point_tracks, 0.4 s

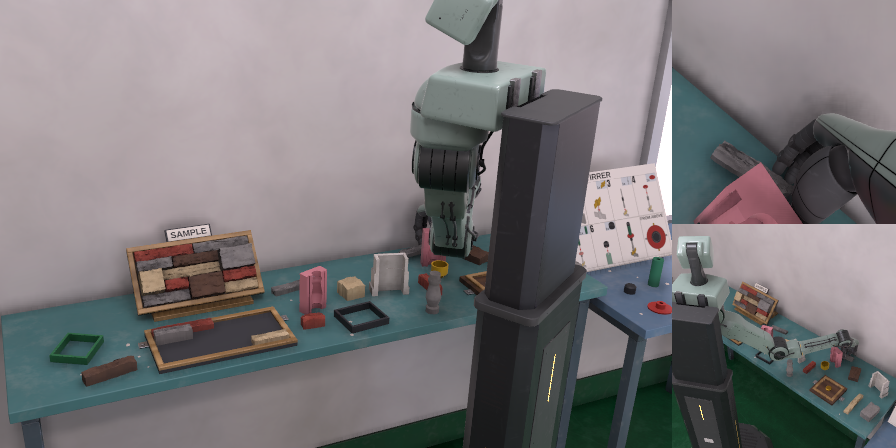R 277 55 2349, -2 92 40, -47 -36 80, 22, tips 19 35 149, 31 76 150, 8 76 149, -14 48 74. Base. Camera 1802, 2 -92 -39
0: (430.2, 204.4, 2.301)
1: (431.4, 244.1, 2.332)
2: (423.4, 238.8, 2.366)
3: (0.019, 0.035, 0.149)
4: (0.031, 0.076, 0.150)
5: (0.008, 0.076, 0.149)
6: (-0.014, 0.048, 0.074)
base: (0.000, 0.000, 0.000)

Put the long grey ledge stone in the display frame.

0: (429.4, 180.6, 2.249)
1: (429.1, 219.7, 2.294)
2: (423.8, 215.8, 2.315)
3: (0.022, 0.057, 0.142)
4: (0.029, 0.064, 0.146)
5: (0.007, 0.067, 0.146)
6: (-0.014, 0.050, 0.069)
